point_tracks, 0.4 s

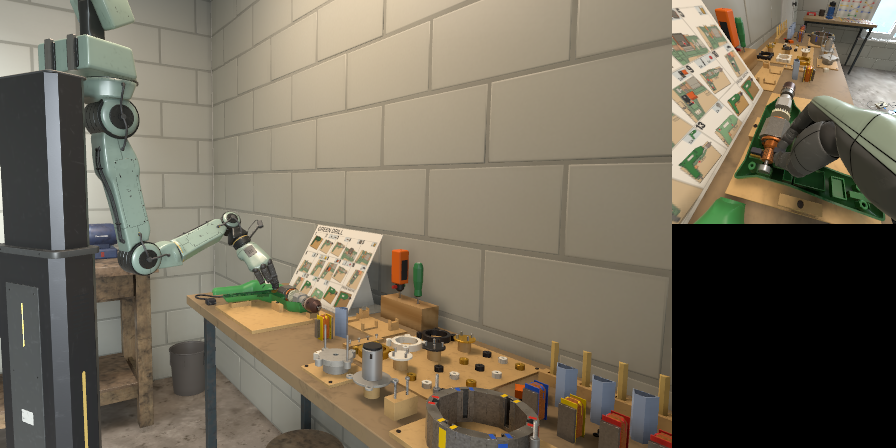R -219 205 1627, 38 84 39, 47 19 -86, 0, tips 19 44 148, 22 68 150, 8 54 76, -13 52 68. Base. Camera 431, 1 -100 -9
0: (257.6, 253.6, 1.581)
1: (271.8, 280.5, 1.636)
2: (273.8, 282.1, 1.619)
3: (0.019, 0.044, 0.148)
4: (0.022, 0.068, 0.150)
5: (0.008, 0.054, 0.076)
6: (-0.013, 0.052, 0.068)
base: (0.000, 0.000, 0.000)

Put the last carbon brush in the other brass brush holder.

0: (257.8, 255.7, 1.580)
1: (271.7, 282.3, 1.637)
2: (273.8, 284.1, 1.619)
3: (0.020, 0.052, 0.146)
4: (0.023, 0.059, 0.147)
5: (0.008, 0.054, 0.075)
